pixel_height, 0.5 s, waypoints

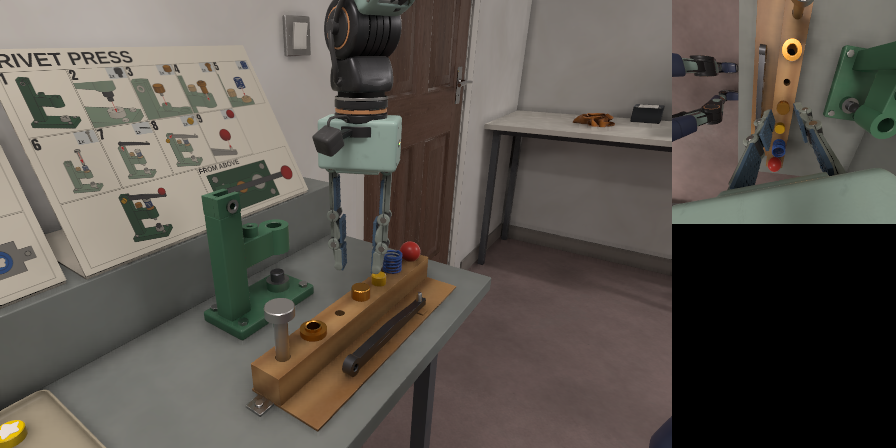R 27 265 535, -1 100 -3, -97 0 23, 37. Base. Camera 375, -1 38 92, 100 1 0

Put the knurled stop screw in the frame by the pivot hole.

R360282065503499499500
